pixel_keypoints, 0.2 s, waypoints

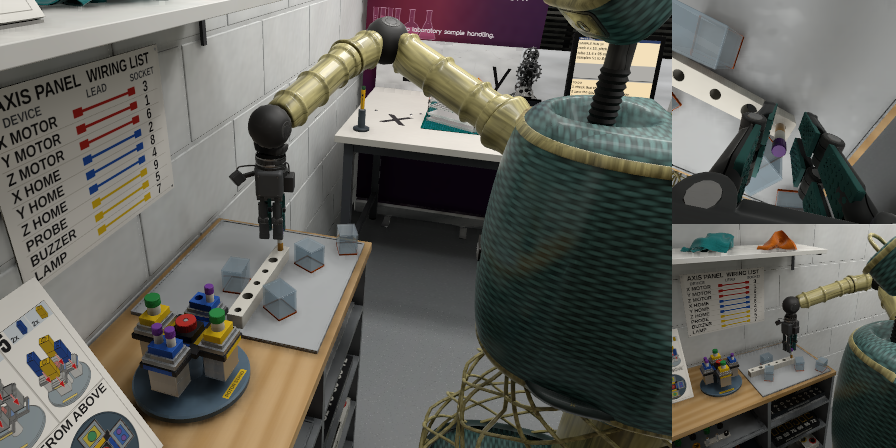R -141 8 1154, -4 88 48, 4 -48 88, 26. Camera 653, 3 -88 -48

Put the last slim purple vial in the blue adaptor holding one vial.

R435430500435507508436499493
